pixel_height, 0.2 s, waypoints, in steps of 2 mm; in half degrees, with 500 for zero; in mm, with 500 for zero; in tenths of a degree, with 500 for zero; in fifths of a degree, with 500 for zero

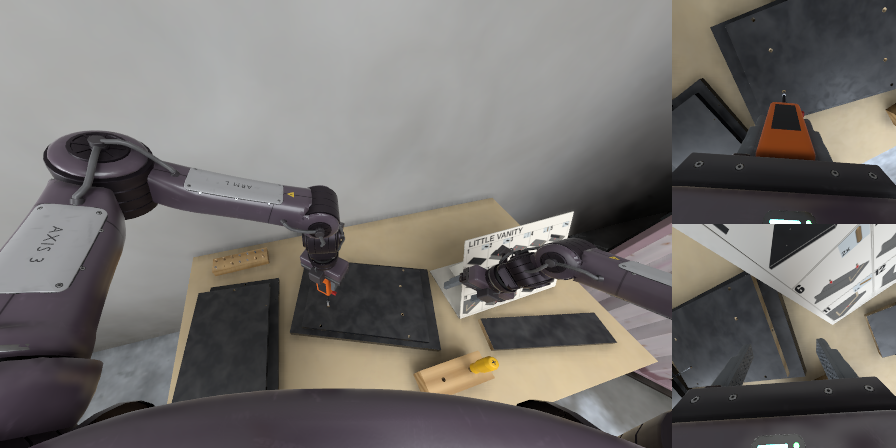R 373 643 273, -25 95 17, 90 30 -33, 80. L -29 576 274, 1 100 0, 87 0 -49, 42. Base. Head 0 50. Camera 1570, 0 77 64, 100 0 0

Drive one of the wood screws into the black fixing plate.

R460291463500500500499 L325281495501500501490 B500500500
